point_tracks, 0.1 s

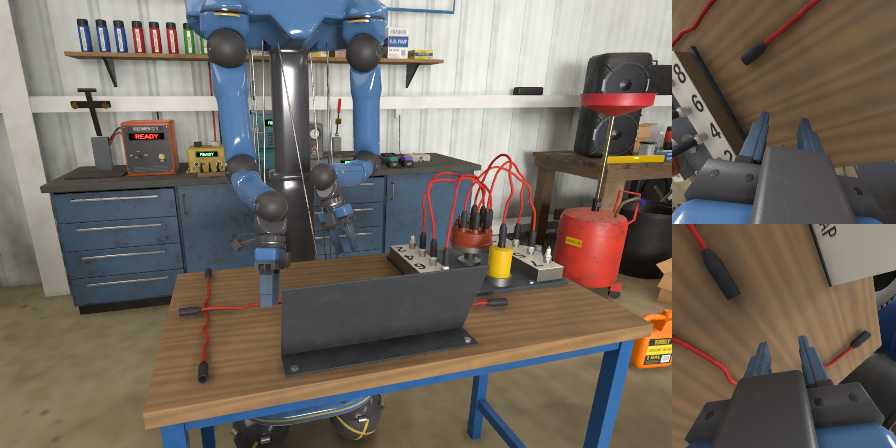R -156 180 962, -1 100 -9, -11 -9 -99, 40. L 32 71 1221, 32 95 6, -83 25 49, 40. Base. Camera 515, 0 -96 -30
0: (269.5, 248.4, 0.972)
1: (271.8, 298.6, 0.991)
2: (265.0, 301.1, 0.932)
10: (333.0, 208.4, 1.214)
11: (337.3, 249.0, 1.236)
12: (354.4, 244.6, 1.206)
base: (0.000, 0.000, 0.000)

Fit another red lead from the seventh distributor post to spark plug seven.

0: (263.8, 246.6, 0.973)
1: (261.0, 295.9, 0.996)
2: (255.0, 299.1, 0.937)
10: (326.3, 210.1, 1.210)
11: (333.8, 249.8, 1.238)
12: (349.3, 245.4, 1.202)
